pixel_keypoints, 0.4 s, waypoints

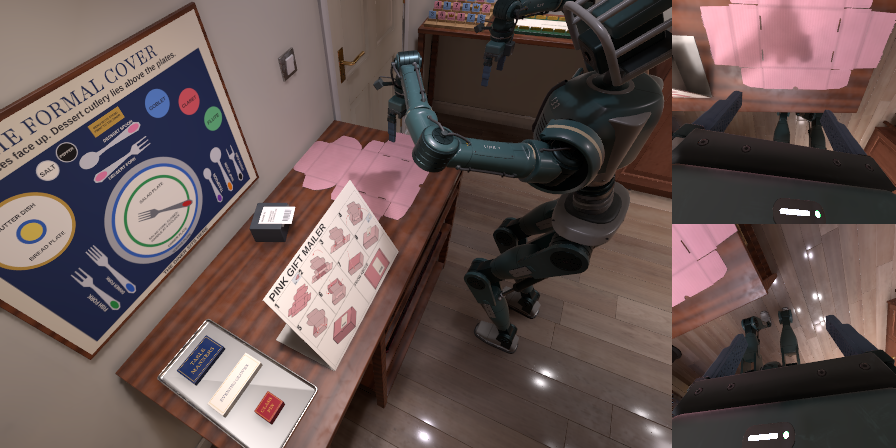R 539 -515 1267, 11 64 76, 63 -64 45, 110. L 211 -301 1149, 9 62 78, 65 -63 43, 110. Base. Camera 978, -11 -64 -76

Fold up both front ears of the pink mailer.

R663228492642291472667282474 L568303497578340496556373493 B500500500
